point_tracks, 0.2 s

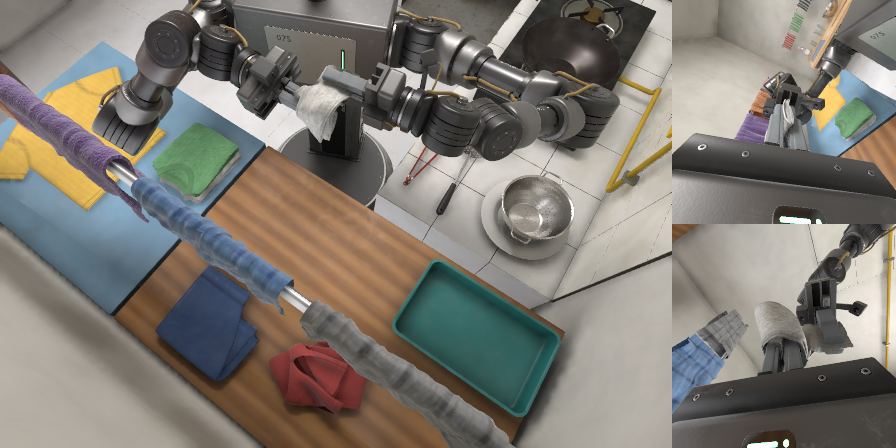R -34 -188 660, 81 54 -22, 57 -81 14, 4. L -7 -240 660, -89 -43 18, 9 22 97, 4. Base. Camera 1751, -1 -38 -93
0: (257.7, 75.3, 0.687)
1: (310.0, 114.1, 0.658)
2: (318.4, 102.9, 0.662)
10: (397.5, 104.3, 0.639)
11: (331.4, 81.0, 0.672)
12: (329.9, 72.7, 0.648)
base: (0.000, 0.000, 0.000)

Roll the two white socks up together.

0: (257.6, 75.3, 0.687)
1: (310.5, 113.1, 0.659)
2: (317.6, 103.7, 0.661)
10: (396.1, 107.8, 0.645)
11: (330.2, 85.0, 0.676)
12: (329.8, 76.6, 0.658)
